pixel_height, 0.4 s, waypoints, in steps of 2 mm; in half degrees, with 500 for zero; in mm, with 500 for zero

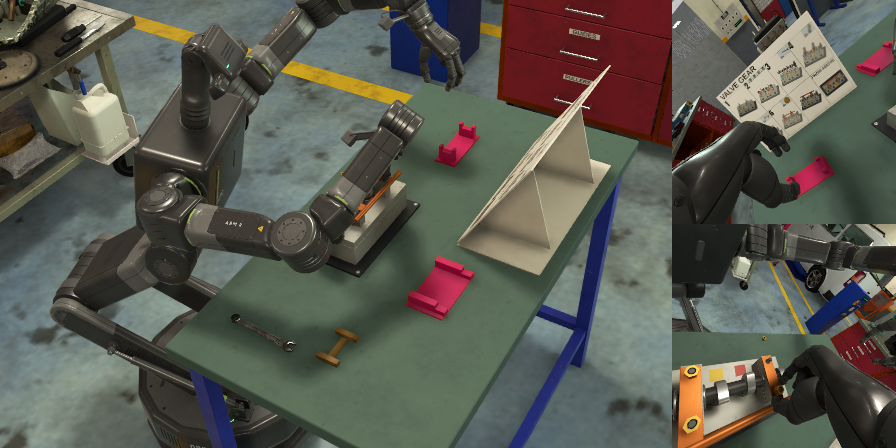R 22 1128 1426, 0 100 0, -21 0 98, 9, tips 15 30 124, 16 64 125, 7 44 74, -10 40 66, -21 39 59. L 165 1057 1663, 0 100 0, -82 0 58, 46, tips 14 -16 125, 24 -76 125, 6 -77 125, -10 -40 66, -21 -39 59. Camera 2119, -5 67 74, 100 7 0

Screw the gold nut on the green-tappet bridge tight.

R382171495500506500493t500504500i500495500m500500500l499500499 L438080531500500500501t500500499i500500500m500500500r500500499l500500500
